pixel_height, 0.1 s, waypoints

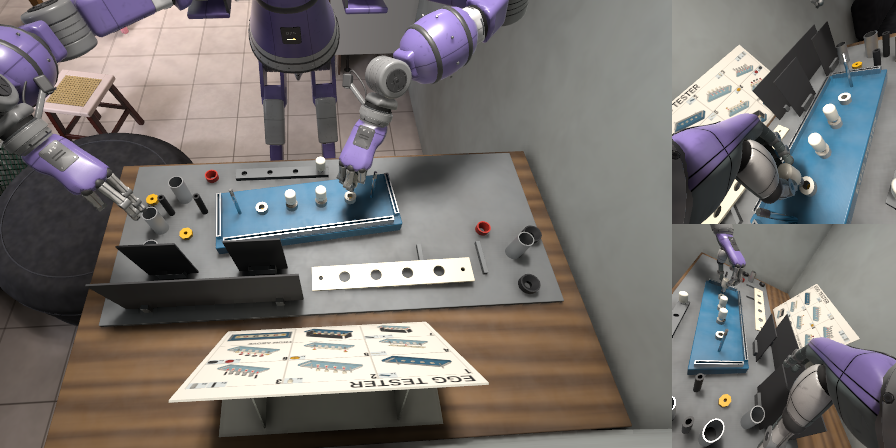R -398 564 373, 0 100 0, 88 0 -48, 96, tips 15 -12 123, 23 106 124, 6 106 125, -10 40 66. L 43 662 495, 0 100 0, 44 0 90, 19, tips 15 -28 125, 24 -61 125, 6 -62 126, -10 -42 59. Base. Camera 797, 1 87 49, 100 -1 0

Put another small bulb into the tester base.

R112196234499500500500t500500500i500500500m500500500r500500500 L350179125500501500486t500495499i499501500m500504499r500501501 B500500500
